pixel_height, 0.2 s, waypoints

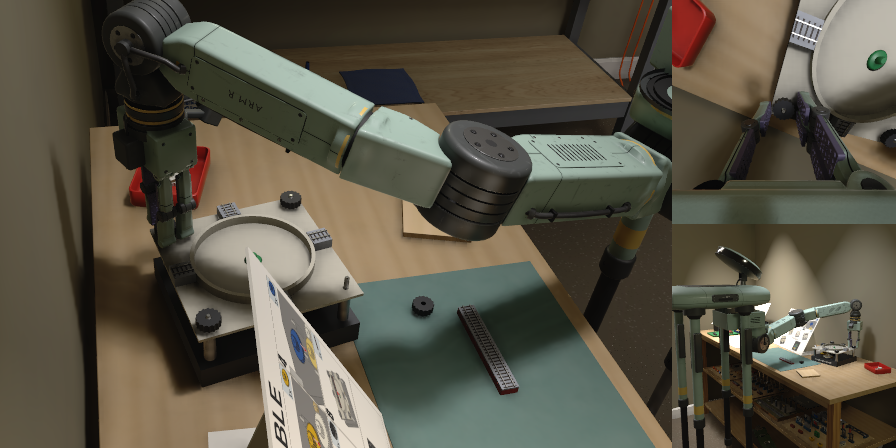R -166 598 728, 0 100 0, 67 0 -74, 33. Base. Camera 703, 5 63 78, 100 -7 0

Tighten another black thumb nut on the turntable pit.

R164218106500444500500 B500500500
